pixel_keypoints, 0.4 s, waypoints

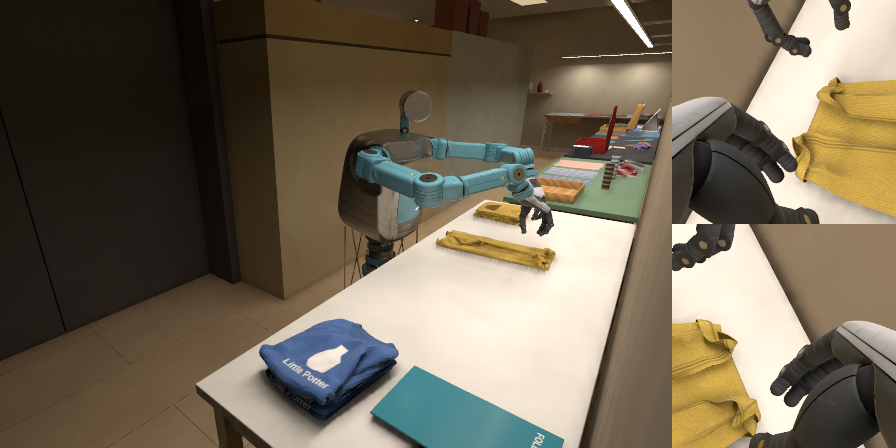R 672 23 1322, -3 94 35, 99 7 -11, 36, tips 15 21 124, 21 72 126, 4 73 125. L 741 -36 1477, -1 92 39, -32 -37 87, 35, tips 15 -22 125, 21 -72 126, 4 -72 125. Base. Camera 1413, -1 -94 -34

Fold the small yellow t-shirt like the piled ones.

R711494507694542511715545502t500499500i500500500m500500500 L719481461706524458721531458t500500500m500500501 B500500500
